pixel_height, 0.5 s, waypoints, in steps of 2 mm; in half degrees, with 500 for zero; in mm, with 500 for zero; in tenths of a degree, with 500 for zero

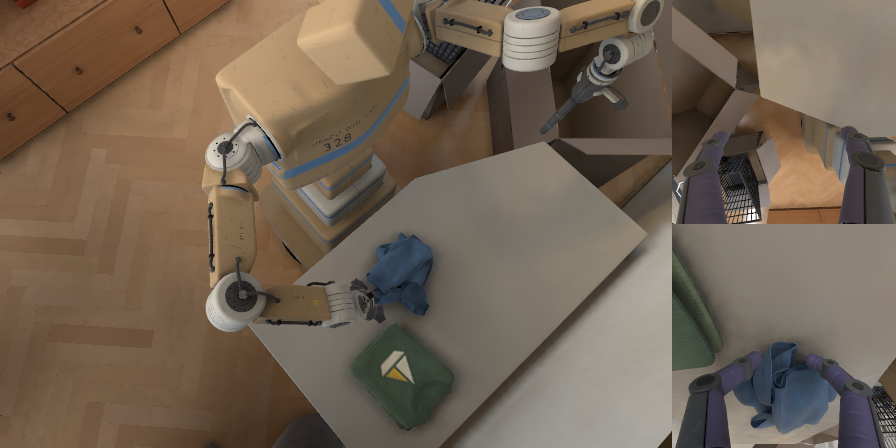R 76 1180 135, 28 94 19, -57 0 82, 49, tips 0 -33 146, 0 32 147. L 543 971 563, 0 100 0, -76 0 -65, 126, tips 0 75 146, 0 -74 147. Base. Camera 1941, -1 96 28, 100 2 0

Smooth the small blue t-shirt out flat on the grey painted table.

R374296367500500500501t500500500i500500500 L565110485 B500500500
